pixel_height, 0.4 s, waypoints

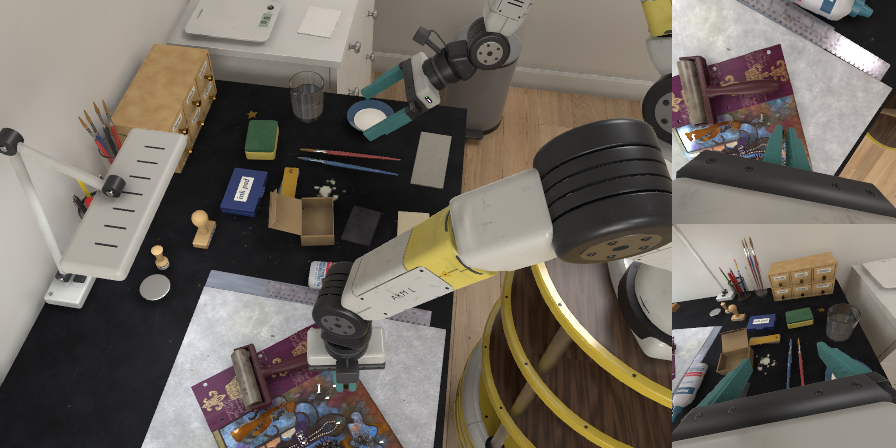R 63 839 913, -79 62 -2, -2 0 100, 110. L 10 933 387, 0 100 0, 100 0 3, 9. Camera 993, 0 80 60, 100 1 0

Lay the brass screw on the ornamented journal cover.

R369111153500500500500 L346391028499500500497
